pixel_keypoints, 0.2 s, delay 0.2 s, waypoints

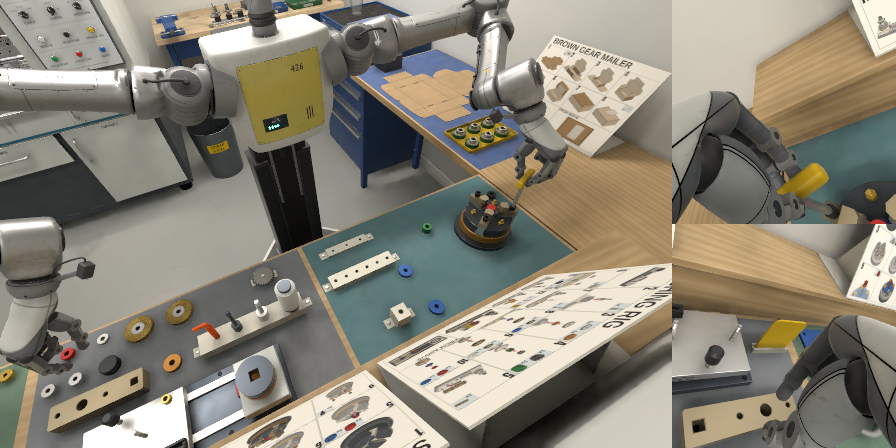R -495 245 575, 7 66 75, -28 73 -62, 10, tips 16 33 135, 17 71 136, 7 47 81, -11 43 71. L 481 -115 764, 7 65 76, -68 -53 51, 9, tips 16 -32 134, 26 -58 136, 7 -58 135, -11 -45 61. Camera 732, -6 -66 -75

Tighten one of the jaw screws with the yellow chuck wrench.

R185654500247678503231706496t500500499i500500500m500500500r500500500 L712368502688425500691433502t507450472i493526486m498524484r500499499
